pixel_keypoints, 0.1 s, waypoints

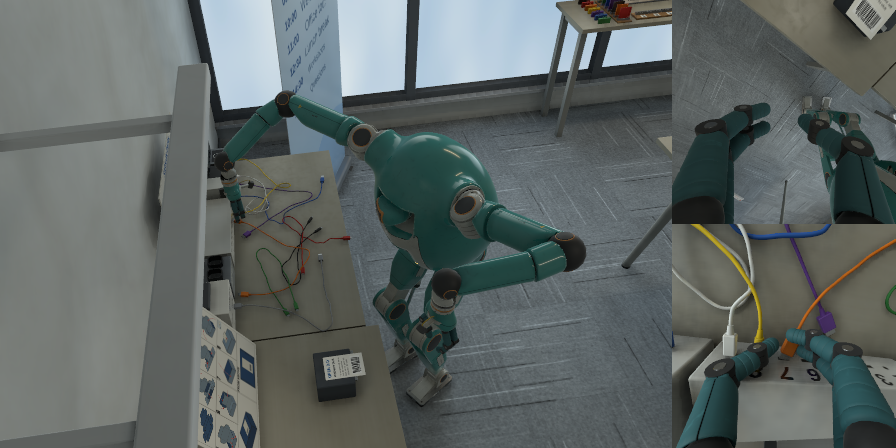R -365 -34 2262, 11 79 61, 35 54 -76, 13, tips 0 -14 145, 12 10 143, -12 22 148. L 264 305 1591, 1 70 71, -62 -55 56, 30, tips 0 24 145, 12 -23 146, -12 -23 146. Base. Camera 2312, -5 -73 -69

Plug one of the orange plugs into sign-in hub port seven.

R395446500401481502403490498t500495501i500507503m500498499 L603630500593662499604678502t500500500i500500500m500499500 B500500500
